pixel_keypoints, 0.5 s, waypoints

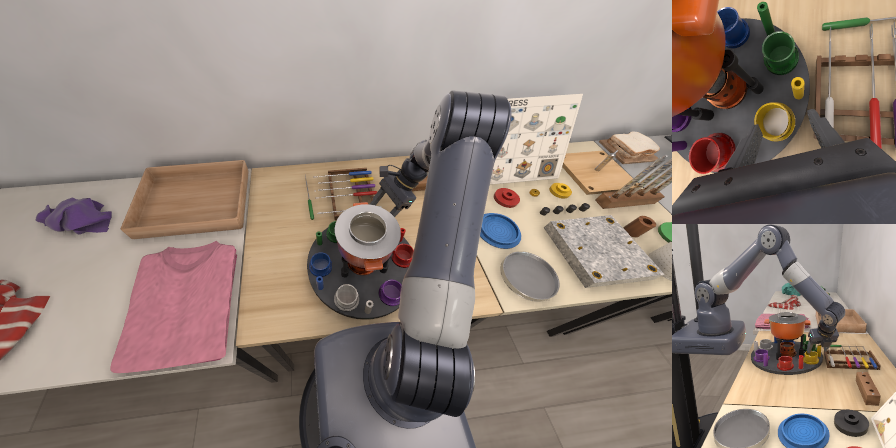R 138 -36 865, -48 67 56, -42 -74 53, 68. Base. Head -7 54. Camera 765, 0 -58 -81

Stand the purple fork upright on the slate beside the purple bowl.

R557401646534439651531426624 B500500500
